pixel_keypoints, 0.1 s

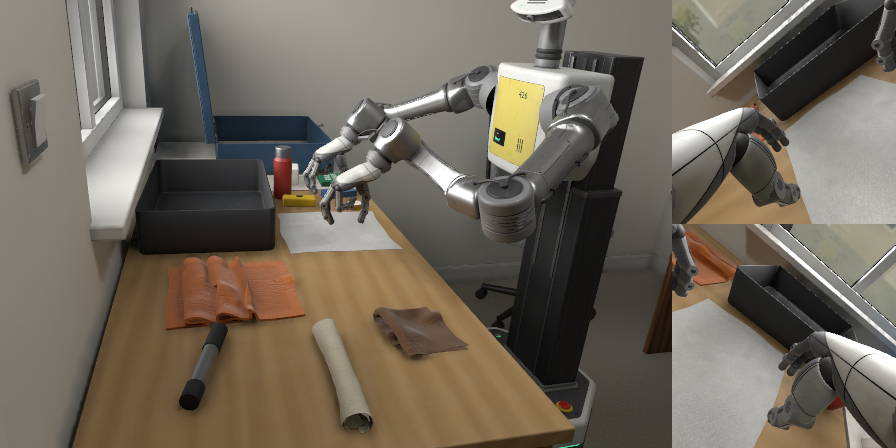R -25 -103 1555, -5 93 36, -97 4 -25, 58, tips 12 14 134, 26 88 135, 7 88 135, -11 43 71. L 24 -17 1346, -7 93 36, 98 -1 21, 59, tips 12 -13 134, 26 -88 135, 7 -88 135, -11 -43 72. Base. Camera 551, 5 -93 -36

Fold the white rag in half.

R492392507505452507476453507t500500500i500500500m500500500r500501500 L512429506522498505495499506t500500500i500500500m500500500r500500500 B500500500
